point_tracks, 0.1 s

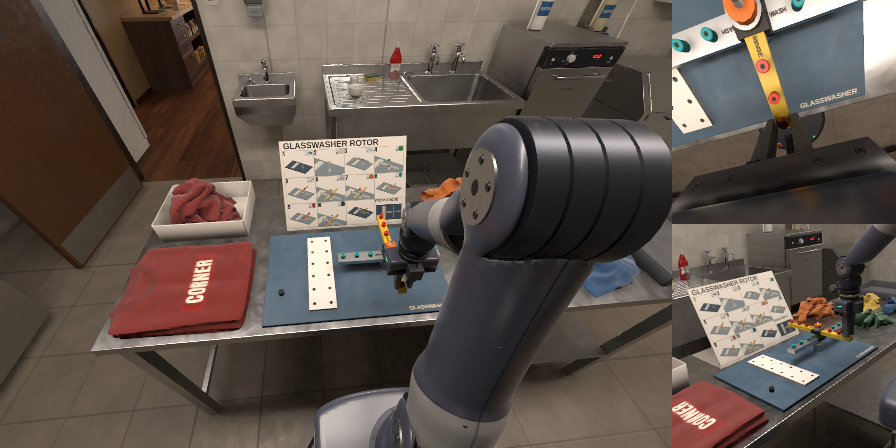R 168 148 693, 0 71 71, 100 -7 7, 22. Base. Head -6 45. Camera 706, 0 -71 -71
0: (411.5, 252.0, 0.608)
1: (394.0, 282.8, 0.691)
2: (410.2, 281.5, 0.694)
base: (0.000, 0.000, 0.000)
head: (-0.096, 0.785)

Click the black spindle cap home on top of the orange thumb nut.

0: (411.7, 249.0, 0.601)
1: (392.7, 280.6, 0.685)
2: (411.6, 279.0, 0.688)
